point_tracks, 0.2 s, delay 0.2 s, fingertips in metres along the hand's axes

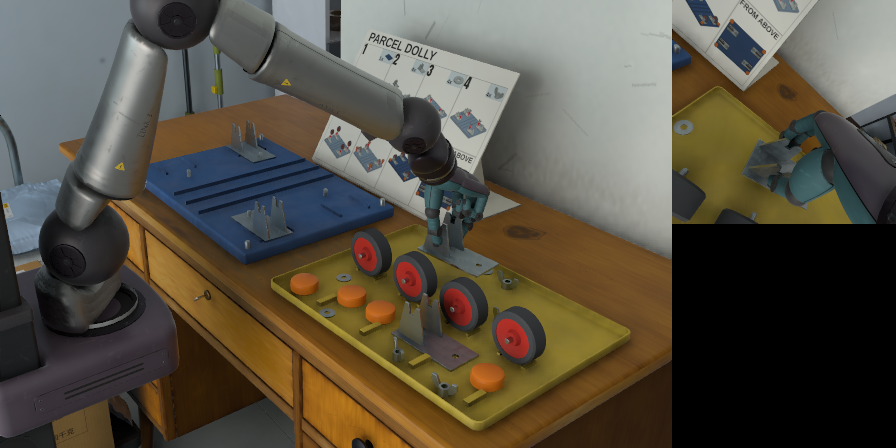R 173 14 1273, -1 89 45, 72 -31 62, 32, tips 15 23 124, 25 70 126, 6 70 126, -10 41 57, -22 41 52. Base. Camera 661, 0 -90 -44
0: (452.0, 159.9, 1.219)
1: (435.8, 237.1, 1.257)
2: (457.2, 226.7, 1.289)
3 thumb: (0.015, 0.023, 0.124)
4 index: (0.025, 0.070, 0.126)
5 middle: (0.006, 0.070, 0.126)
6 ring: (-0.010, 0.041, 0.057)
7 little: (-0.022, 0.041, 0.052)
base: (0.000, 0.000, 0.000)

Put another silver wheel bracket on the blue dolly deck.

0: (396.7, 112.8, 1.258)
1: (385.6, 187.8, 1.300)
2: (401.7, 181.5, 1.323)
3 thumb: (0.019, 0.056, 0.112)
4 index: (0.021, 0.052, 0.121)
5 middle: (0.005, 0.053, 0.119)
6 ring: (-0.010, 0.044, 0.056)
7 little: (-0.022, 0.041, 0.051)
